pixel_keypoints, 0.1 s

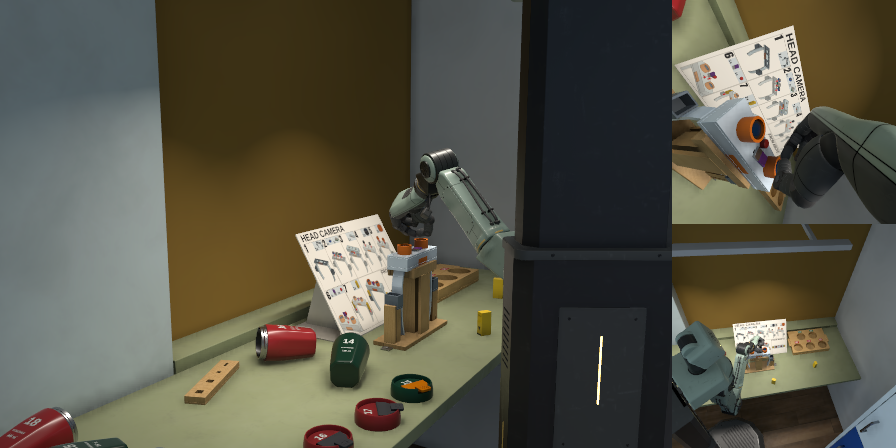R 212 28 1674, 38 68 63, -81 -8 58, 0, tips 23 47 129, 25 64 131, 8 52 89, -13 48 80. Base. Camera 1327, -1 -99 -16

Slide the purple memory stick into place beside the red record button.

R568463503586517499576515501t500490500i499512500m500500500r500500500 B500500500
